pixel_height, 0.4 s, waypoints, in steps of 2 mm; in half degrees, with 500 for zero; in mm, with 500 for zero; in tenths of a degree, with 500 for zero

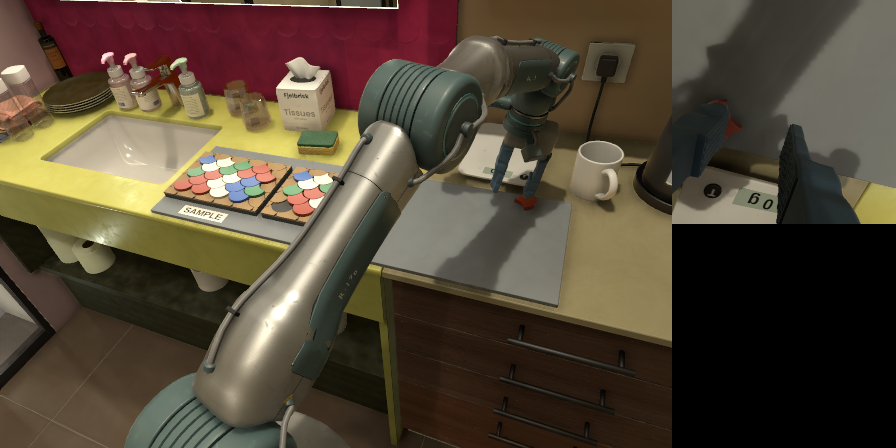R 251 619 764, -18 98 6, -93 -19 32, 45. Base. Camera 1500, -8 67 74, 99 12 0

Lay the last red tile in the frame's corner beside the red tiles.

R517187434500488499500 B500500500
